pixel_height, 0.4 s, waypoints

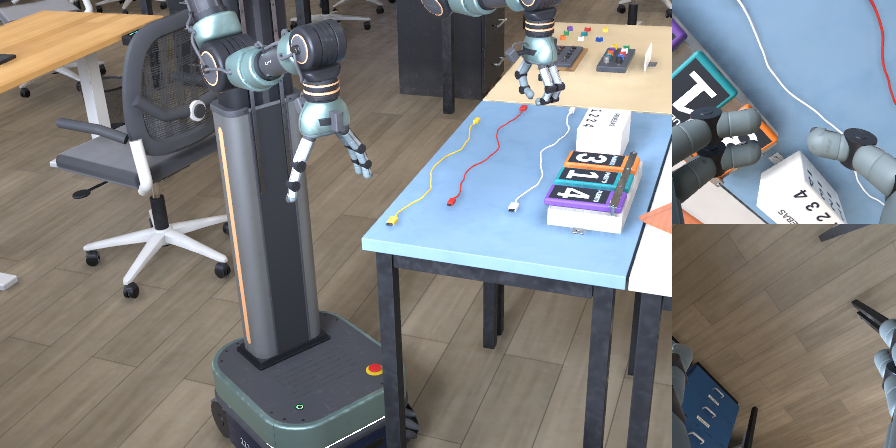R -55 606 1372, 0 100 0, 81 0 58, 126, tips 0 -75 146, 12 74 147, -12 74 147. L 387 652 1825, -1 100 0, -43 0 90, 28, tips 0 23 129, 12 -22 131, -12 -22 131. Base. Camera 839, -3 45 89, 100 7 0

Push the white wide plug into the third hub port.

R328180234 L531117161499553500499t500500500i500500500m500500500 B500500500
